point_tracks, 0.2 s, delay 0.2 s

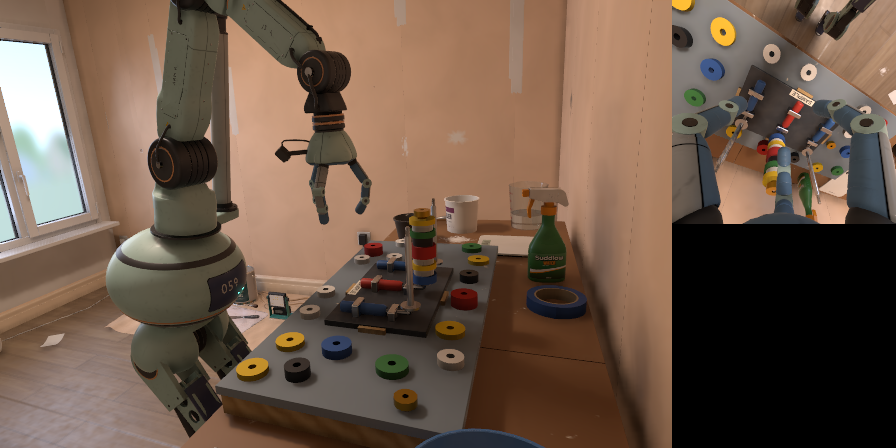R -1 -28 847, 8 96 26, 38 -27 88, 81, tips 0 -54 147, 39 23 147, -39 23 147. Base. Camera 1196, -8 -96 -25
0: (329.5, 145.6, 0.816)
1: (324.1, 215.1, 0.802)
2: (344.3, 202.5, 0.891)
3: (0.000, -0.054, 0.147)
4: (0.039, 0.023, 0.147)
5: (-0.039, 0.023, 0.147)
base: (0.000, 0.000, 0.000)

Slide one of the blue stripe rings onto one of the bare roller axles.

0: (326.1, 181.7, 0.753)
1: (323.2, 255.3, 0.750)
2: (340.0, 241.8, 0.817)
3: (0.000, -0.041, 0.147)
4: (0.025, 0.014, 0.145)
5: (-0.025, 0.014, 0.145)
